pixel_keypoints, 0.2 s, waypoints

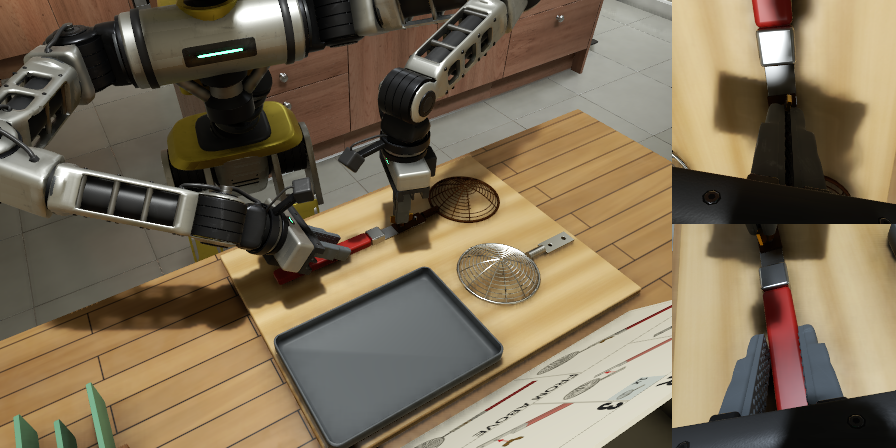R 0 34 802, 71 19 68, 47 58 -66, 23. L 103 -17 831, 5 73 68, -17 -67 72, 2. Base. Camera 1468, -5 -73 -69

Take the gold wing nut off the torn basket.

R438512503496527494502539513 L568390499561479497568486504 B500500500
